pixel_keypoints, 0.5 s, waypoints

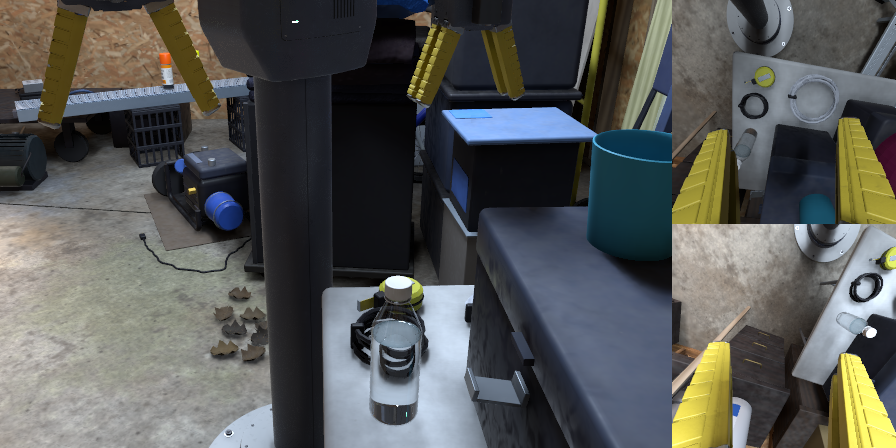R -191 -102 614, 1 91 42, 96 -13 26, 110. L 181 -173 911, 0 91 42, 96 -13 27, 110. Camera 571, 0 -91 -42

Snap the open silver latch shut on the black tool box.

R290157508261365508358349495 L635181500
